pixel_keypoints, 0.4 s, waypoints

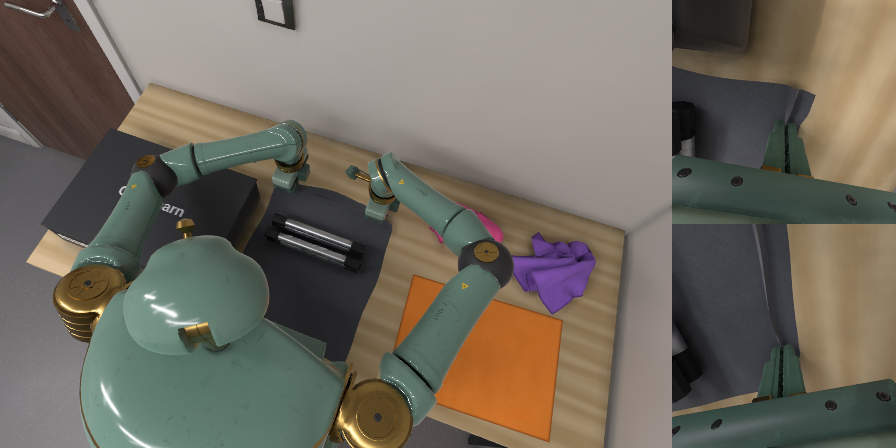R 105 -23 1139, -2 40 92, 36 -85 38, 2. L -110 -97 1168, -1 41 91, 36 -85 38, 2. Base. Camera 1838, 2 -41 -91

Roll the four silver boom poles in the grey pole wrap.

R545450473538492474541476477 L451402475458434478452447475 B500500500
